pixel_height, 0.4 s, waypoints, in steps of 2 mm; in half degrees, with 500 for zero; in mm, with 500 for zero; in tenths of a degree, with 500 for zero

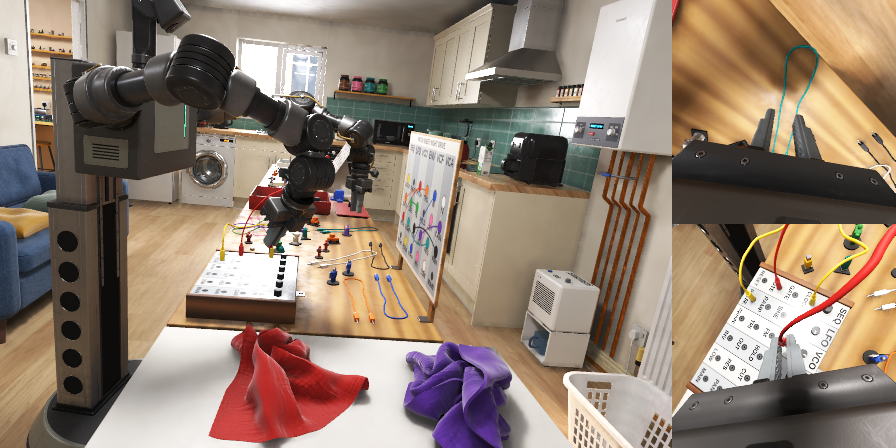R -119 293 1012, -39 82 41, 72 0 70, 9. L 109 336 1679, 0 100 0, 51 0 -86, 26. Base. Camera 1215, 2 23 97, 100 -10 0

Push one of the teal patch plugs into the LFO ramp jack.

R270252445500500500491 L355208439
